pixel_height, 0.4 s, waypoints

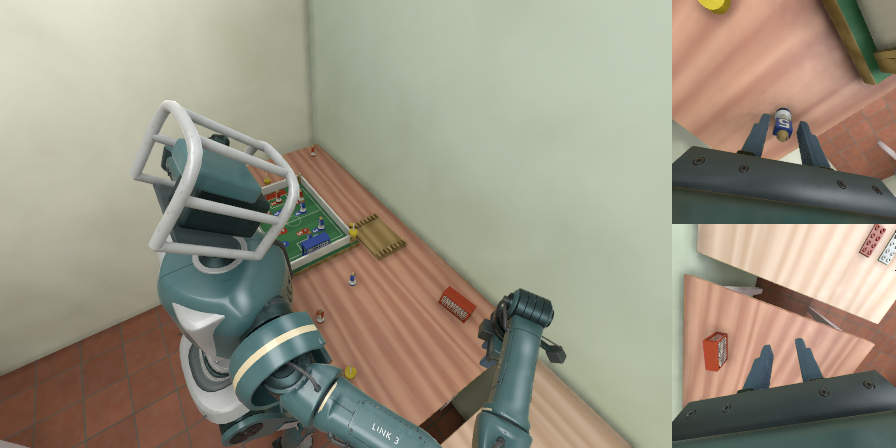R 357 716 283, 0 100 1, -41 1 -91, 32. L -463 886 1116, 0 100 0, -34 0 -94, 39. Base. Camera 925, 1 72 70, 100 -1 0

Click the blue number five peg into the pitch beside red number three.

R486353208500501500501 L231182036500499500461 B500500500
